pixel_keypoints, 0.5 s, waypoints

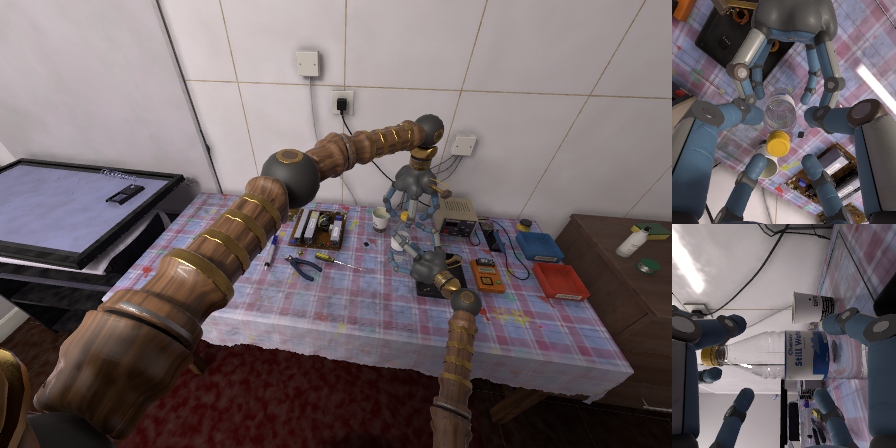R 248 60 952, -44 -59 68, -63 74 23, 122, tips 0 -71 179, 71 0 179, 0 71 179, -71 0 179. L 240 -32 882, 0 75 66, -21 64 -74, 71, tips 0 46 179, 46 0 179, 0 -46 179, -46 0 179. Camera 1533, 0 -75 -66

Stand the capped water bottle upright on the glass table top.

R611573403599512411570554412t500500500i500500500m500500500r500500500 L562407426555474425556447440t500500500i500500500m500500500r500500500
